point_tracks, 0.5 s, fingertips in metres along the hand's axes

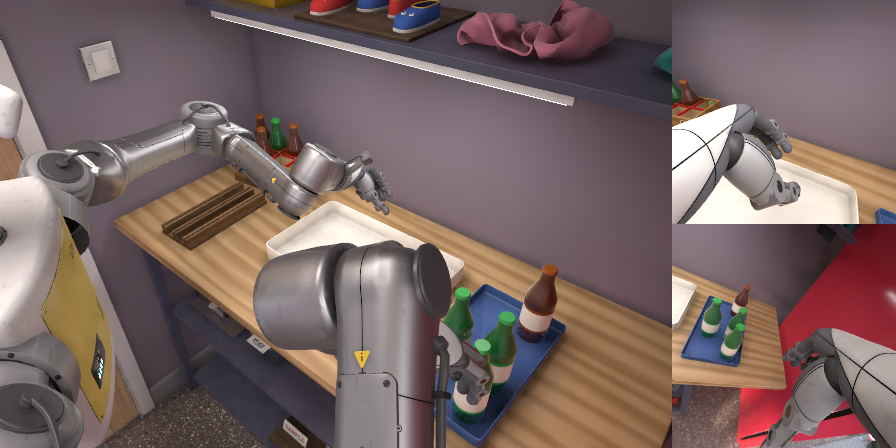R 84 189 545, 2 80 60, 94 -22 27, 104, tips 9 -10 133, 25 112 135, 7 113 135, -11 113 131. L 108 -51 1089, 62 63 46, -5 62 -79, 40, tips 14 -23 134, 26 -78 135, 7 -79 135, -11 -44 71. Base. Camera 1694, -2 -80 -60
0: (419.1, 318.9, 0.473)
1: (358.8, 411.0, 0.528)
2: (458.8, 376.0, 0.561)
3 thumb: (0.009, -0.010, 0.133)
4 index: (0.025, 0.112, 0.135)
5 middle: (0.007, 0.113, 0.135)
6 ring: (-0.011, 0.113, 0.131)
10: (350.7, 162.7, 1.034)
11: (383.9, 208.0, 1.065)
12: (383.2, 192.4, 1.112)
13 thumb: (0.014, -0.023, 0.134)
14 index: (0.026, -0.078, 0.135)
15 middle: (0.007, -0.079, 0.135)
16 ring: (-0.011, -0.044, 0.071)
base: (0.000, 0.000, 0.000)

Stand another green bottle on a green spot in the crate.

0: (419.2, 319.4, 0.473)
1: (358.9, 411.5, 0.528)
2: (459.0, 376.5, 0.561)
10: (382.6, 188.9, 0.958)
11: (413.7, 242.1, 0.975)
12: (418.9, 224.3, 1.020)
13 thumb: (0.014, -0.022, 0.134)
